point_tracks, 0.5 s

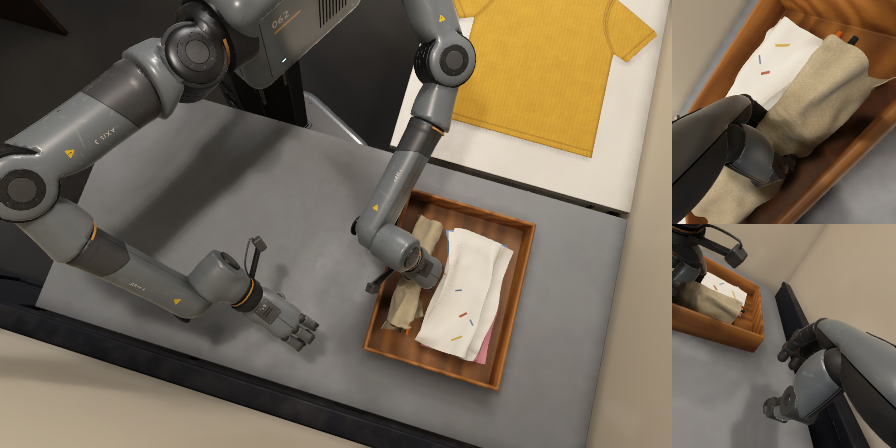R -79 193 1020, 22 29 93, 74 57 -36, 50, tips 17 13 124, 27 80 124, 6 80 124, -16 80 121. L 171 109 1135, -14 -1 99, -87 -47 -13, 1, tips 17 -39 122, 25 -58 124, 6 -54 124, -13 -54 121. Base. Camera 1165, 0 -20 -98
0: (277.4, 309.2, 0.908)
1: (284.5, 306.1, 1.032)
2: (309.0, 328.0, 1.007)
3: (0.017, 0.013, 0.124)
4: (0.027, 0.080, 0.124)
5: (0.006, 0.080, 0.124)
6: (-0.016, 0.080, 0.121)
10: (426.7, 276.6, 1.016)
11: (405.8, 268.4, 1.133)
12: (413.7, 272.7, 1.136)
13: (0.017, -0.039, 0.122)
14: (0.025, -0.058, 0.124)
15: (0.006, -0.054, 0.124)
16: (-0.013, -0.054, 0.121)
base: (0.000, 0.000, 0.000)

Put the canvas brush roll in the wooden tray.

0: (277.4, 309.1, 0.908)
1: (284.5, 306.1, 1.032)
2: (309.0, 327.9, 1.007)
3: (0.017, 0.013, 0.123)
4: (0.026, 0.080, 0.124)
10: (428.9, 277.0, 1.015)
11: (398.5, 264.1, 1.130)
12: (425.9, 278.7, 1.138)
13: (0.017, -0.011, 0.123)
14: (0.027, -0.082, 0.125)
15: (0.006, -0.080, 0.125)
16: (-0.016, -0.079, 0.121)
